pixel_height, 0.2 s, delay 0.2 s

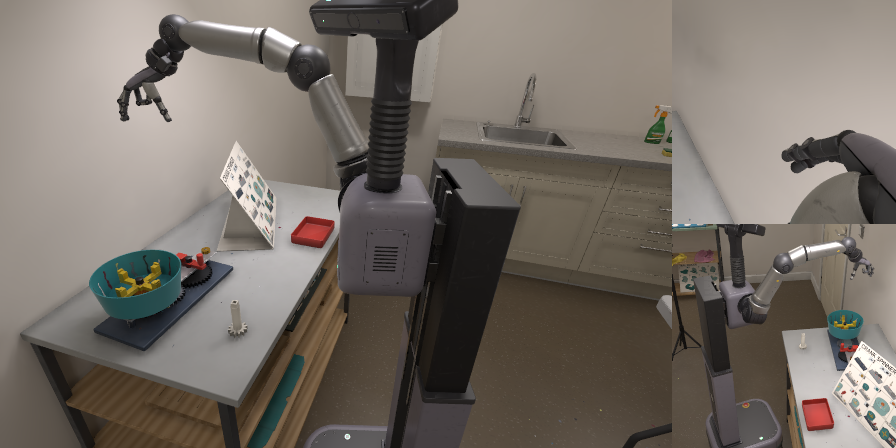R -434 199 869, 0 100 0, -100 0 1, 81, tips 13 -11 103, 20 89 104, 5 90 105, -9 33 55. Base. Camera 688, 2 47 88, 100 -3 0

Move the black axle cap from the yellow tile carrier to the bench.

R143142434501492487500t500500500i500500500m500500500r500500500 B500500500
